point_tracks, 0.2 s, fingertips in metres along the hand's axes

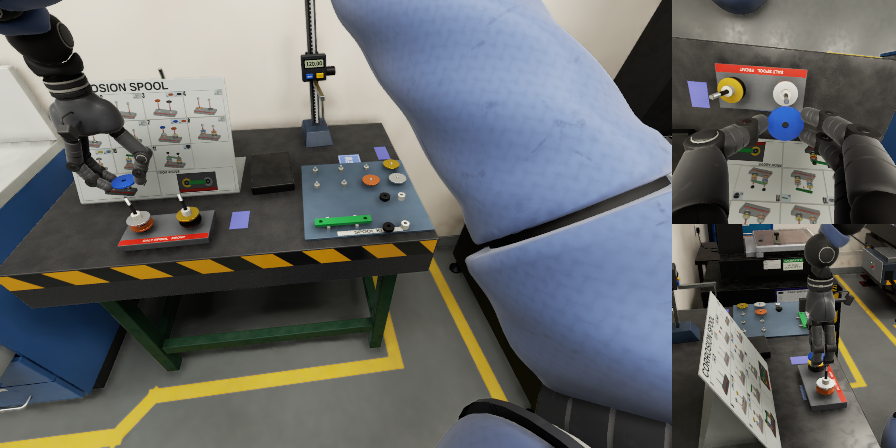R -458 -100 649, 0 72 69, -99 9 -10, 40, tips 0 -32 176, 15 31 178, -15 32 178. Base. Camera 530, 0 -72 -69
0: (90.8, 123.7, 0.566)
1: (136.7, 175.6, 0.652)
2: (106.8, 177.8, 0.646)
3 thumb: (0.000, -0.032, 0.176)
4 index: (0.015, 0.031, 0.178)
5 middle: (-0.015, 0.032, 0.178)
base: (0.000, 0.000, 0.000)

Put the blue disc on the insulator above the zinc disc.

0: (88.5, 129.0, 0.558)
1: (131.5, 181.1, 0.644)
2: (108.6, 182.8, 0.639)
3 thumb: (0.000, -0.022, 0.174)
4 index: (0.015, 0.023, 0.176)
5 middle: (-0.015, 0.024, 0.176)
